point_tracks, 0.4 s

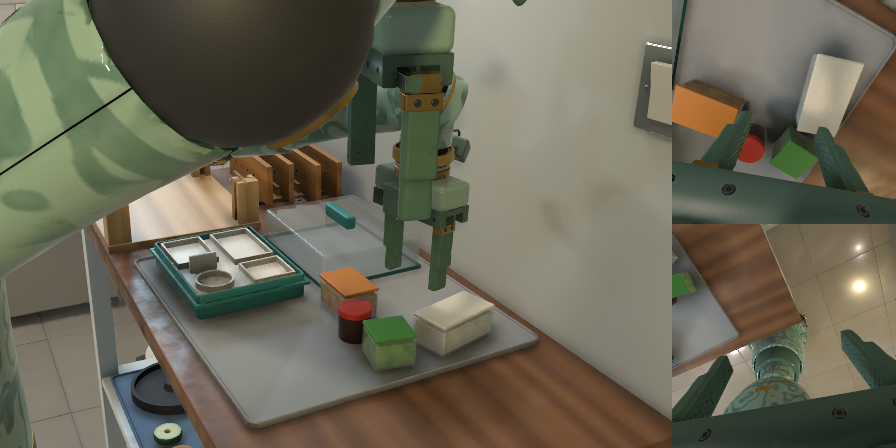R 35 -37 573, -1 93 37, 26 37 -89, 110. L 95 54 969, -3 93 37, 64 30 -71, 64. Base. Camera 503, 1 -93 -38
0: (391.0, -2.7, 0.528)
1: (358.5, 145.9, 0.631)
2: (416.2, 202.8, 0.514)
10: (420.7, 172.5, 0.925)
11: (439.3, 279.7, 0.939)
12: (389.9, 256.1, 0.998)
base: (0.000, 0.000, 0.000)

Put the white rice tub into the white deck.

0: (390.7, -2.8, 0.527)
1: (358.2, 145.7, 0.631)
2: (415.8, 202.7, 0.514)
10: (462.4, 188.2, 0.913)
11: (482.4, 296.1, 0.927)
12: (428.8, 272.0, 0.986)
